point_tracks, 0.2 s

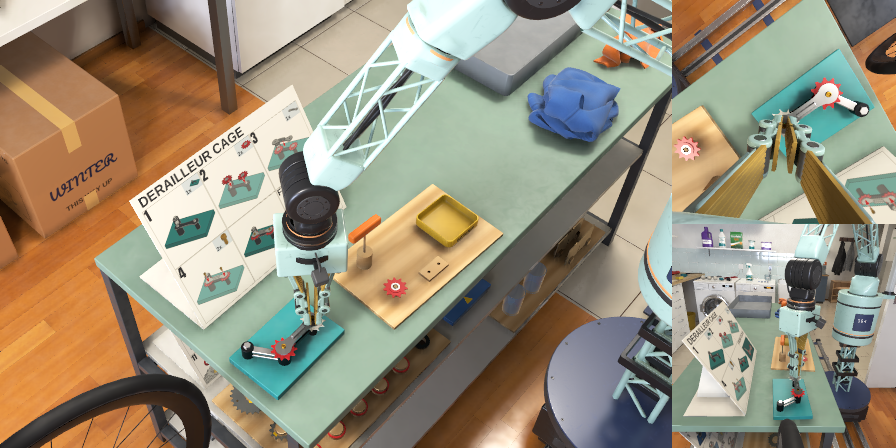R -44 161 1558, 0 64 77, -100 7 -7, 6. Camera 1385, 1 -64 -77
0: (310.3, 271.2, 1.466)
1: (318.4, 309.6, 1.559)
2: (304.4, 310.7, 1.557)

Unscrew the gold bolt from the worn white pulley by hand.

0: (310.3, 271.7, 1.465)
1: (316.4, 308.6, 1.560)
2: (306.4, 312.5, 1.554)
